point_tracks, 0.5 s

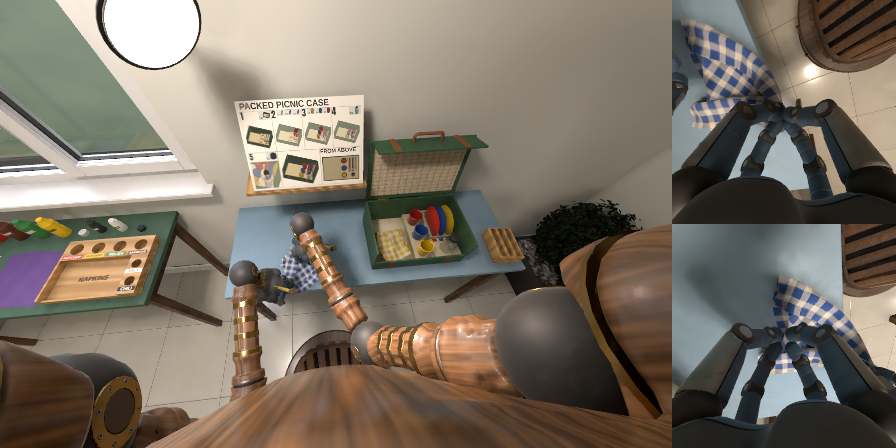R -116 154 1003, 0 54 84, -84 46 -30, 13, tips 0 -17 179, 16 0 179, 0 16 179, -16 0 179. L -226 279 925, 19 46 87, 47 74 -49, 2, tips 0 11 174, 11 -1 175, 2 -11 174, -9 1 173. Base. Camera 1006, 0 -54 -84
0: (306.2, 245.0, 0.902)
1: (312.3, 255.5, 1.008)
2: (305.8, 259.2, 0.998)
3: (0.000, -0.017, 0.179)
4: (0.016, 0.000, 0.179)
5: (0.000, 0.016, 0.179)
6: (-0.016, 0.000, 0.179)
10: (267.1, 284.3, 0.820)
11: (281.1, 293.1, 0.919)
12: (279.2, 288.3, 0.930)
13: (0.000, 0.011, 0.174)
14: (0.011, -0.001, 0.175)
15: (0.002, -0.011, 0.174)
16: (-0.009, 0.001, 0.173)
base: (0.000, 0.000, 0.000)

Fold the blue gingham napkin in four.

0: (292.2, 236.6, 0.917)
1: (301.5, 246.3, 1.027)
2: (291.0, 252.8, 1.009)
3: (0.000, -0.028, 0.179)
4: (0.028, 0.000, 0.179)
5: (0.000, 0.027, 0.179)
6: (-0.027, 0.000, 0.179)
10: (266.4, 283.4, 0.824)
11: (281.1, 291.5, 0.924)
12: (279.6, 287.2, 0.934)
13: (0.000, -0.010, 0.158)
14: (-0.023, 0.000, 0.147)
15: (0.000, 0.021, 0.148)
16: (0.022, 0.000, 0.148)
